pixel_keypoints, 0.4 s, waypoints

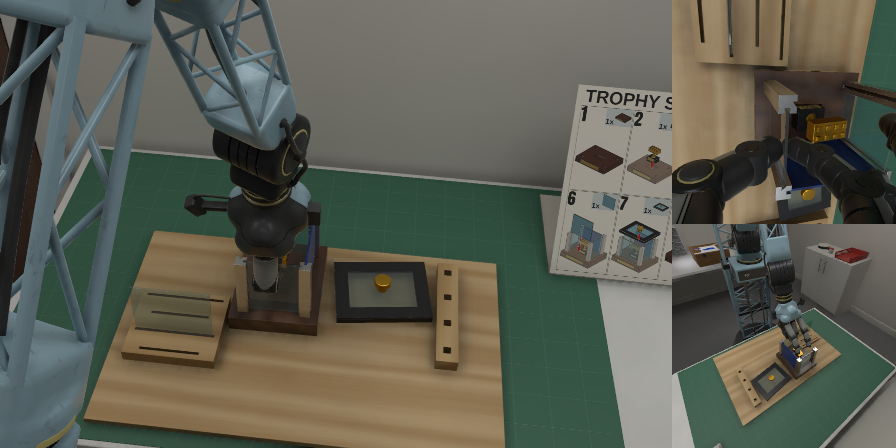R -86 55 1122, -2 54 84, 10 -84 54, 1, tips 0 -13 175, 30 95 176, 0 11 178, -30 95 176. Camera 963, 3 -72 -70

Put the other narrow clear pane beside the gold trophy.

R431445468433546464440498479t500483501i500522487m500516500r500519489
